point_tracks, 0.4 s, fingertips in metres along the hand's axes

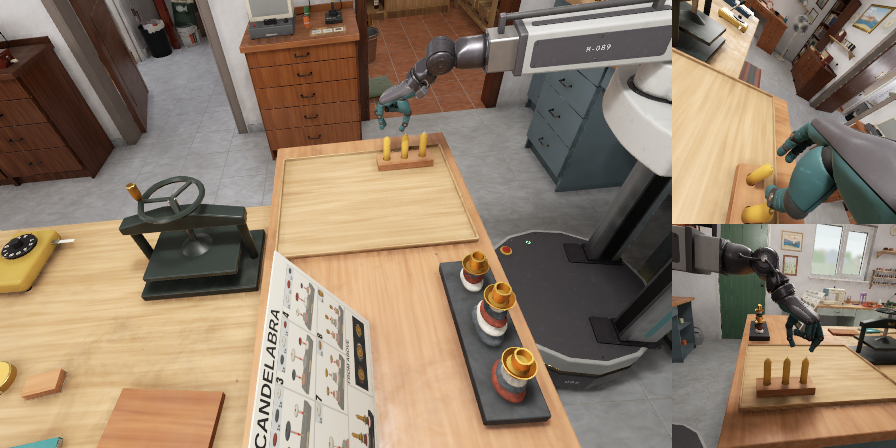R 162 -284 1056, 9 69 72, -90 -25 35, 41, tips 15 20 122, 23 75 123, 6 75 123, -9 31 78, -18 32 70. Base. Camera 1532, -9 -69 -72
0: (392.1, 84.4, 0.970)
1: (401.3, 126.1, 1.046)
2: (381.2, 122.7, 1.067)
3 thumb: (0.015, 0.020, 0.122)
4 index: (0.023, 0.075, 0.123)
5 middle: (0.006, 0.075, 0.123)
6 ring: (-0.009, 0.031, 0.078)
7 little: (-0.018, 0.032, 0.070)
base: (0.000, 0.000, 0.000)

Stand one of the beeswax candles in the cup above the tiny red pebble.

0: (389.5, 83.4, 0.992)
1: (398.7, 124.2, 1.068)
2: (378.9, 121.2, 1.089)
5 middle: (0.006, 0.076, 0.122)
6 ring: (-0.009, 0.031, 0.077)
